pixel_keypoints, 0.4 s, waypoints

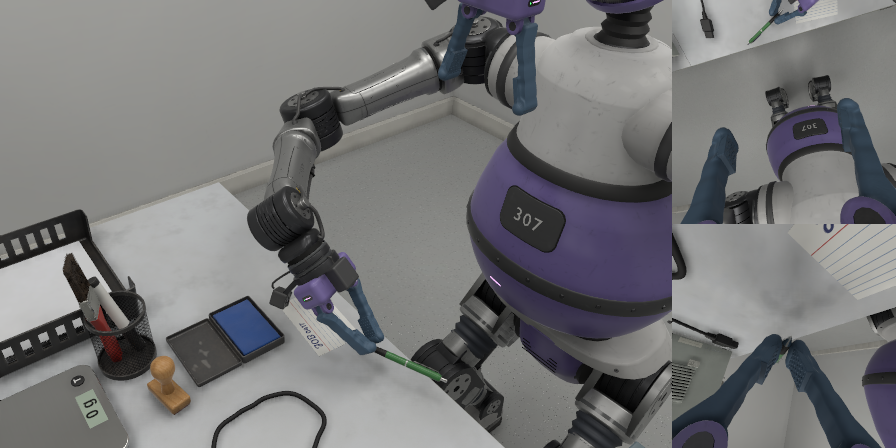R 45 162 863, 57 81 13, 53 -49 70, 7. L 172 -160 709, -1 80 60, -59 -48 64, 100. Camera 697, 1 -80 -60

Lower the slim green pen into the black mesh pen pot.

R445470401473600432479587432 L665136500
